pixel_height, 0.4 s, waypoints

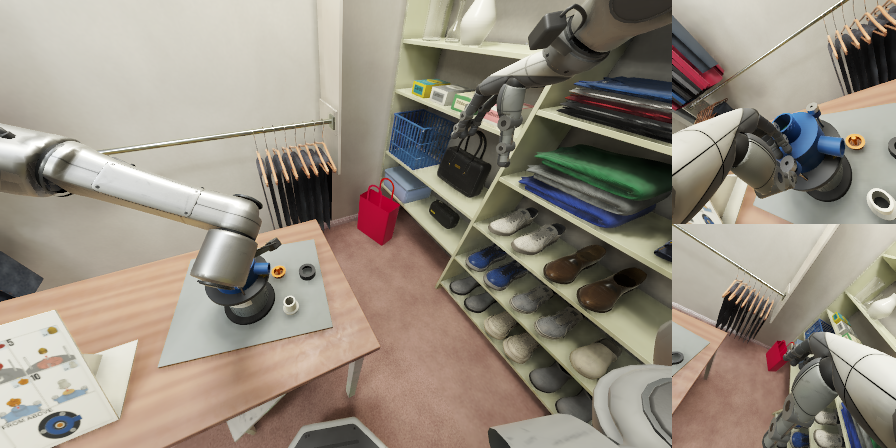R 260 172 400, 0 100 0, -13 0 99, 104, tips 9 -10 133, 25 112 135, 7 113 135, -11 113 131. L -245 466 310, -4 100 8, 75 8 -66, 27, tips 15 -30 134, 26 -73 135, 7 -74 135, -11 -45 61. Base. Camera 699, 0 68 73, 100 0 0

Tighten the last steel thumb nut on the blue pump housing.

R477143527500500500500 L234278231504398493502t500502500i500500500m500500501r500502507 B500500500
